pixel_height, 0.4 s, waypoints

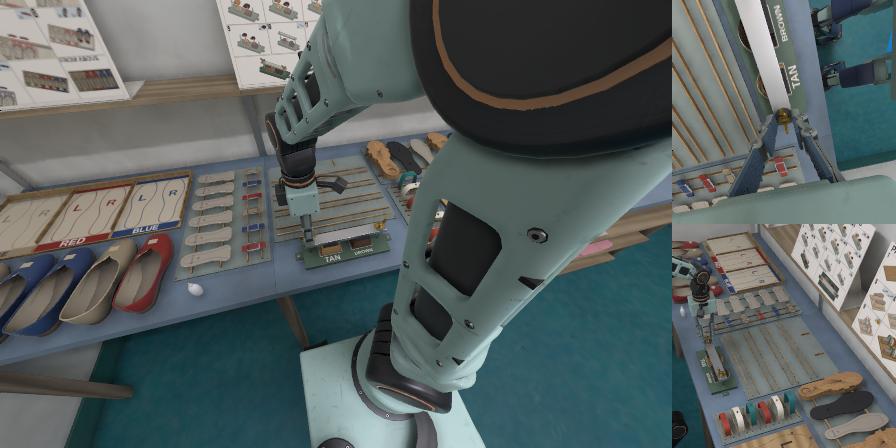R -73 461 352, 0 100 0, 23 0 -97, 27. Base. Camera 552, 0 77 64, 100 0 0

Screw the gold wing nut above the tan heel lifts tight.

R307231101500500500499 B500500500
